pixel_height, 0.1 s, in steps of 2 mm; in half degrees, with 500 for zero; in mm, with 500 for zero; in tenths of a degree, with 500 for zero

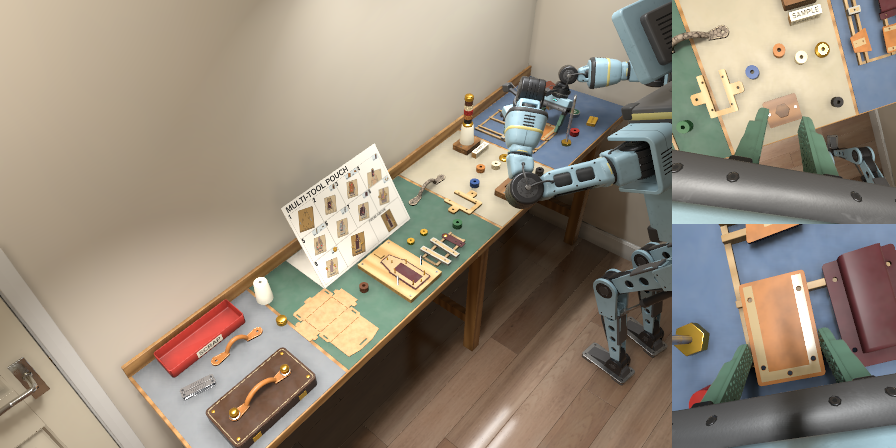R 705 1387 1956, -33 89 -30, -69 -1 73, 72. L 463 1140 1598, -9 93 34, 97 0 26, 33. Base. Camera 2213, -7 68 73, 99 11 0

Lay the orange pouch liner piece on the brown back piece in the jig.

R547123416500500500496 B500500500
